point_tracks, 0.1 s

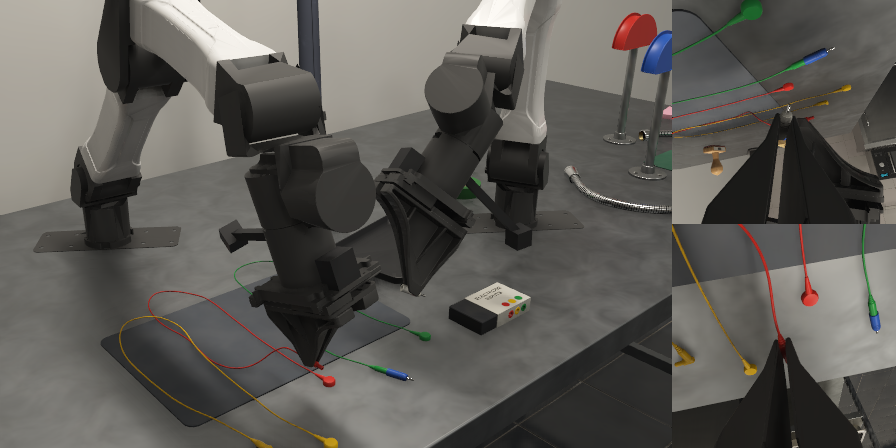R -27 126 736, 28 91 29, 68 -40 62, 4. L 85 64 810, -54 83 -11, 31 7 -95, 7. Camera 461, 0 -92 -40
0: (269.4, 240.4, 0.702)
1: (298.5, 359.4, 0.729)
2: (316.2, 346.6, 0.744)
10: (473.6, 189.6, 0.824)
11: (420.5, 284.9, 0.798)
12: (410.1, 281.2, 0.823)

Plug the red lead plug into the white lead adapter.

0: (251.4, 221.2, 0.702)
1: (291.2, 334.4, 0.737)
2: (306.1, 323.0, 0.748)
10: (468.9, 193.5, 0.830)
11: (406.7, 280.9, 0.802)
12: (400.4, 279.6, 0.821)
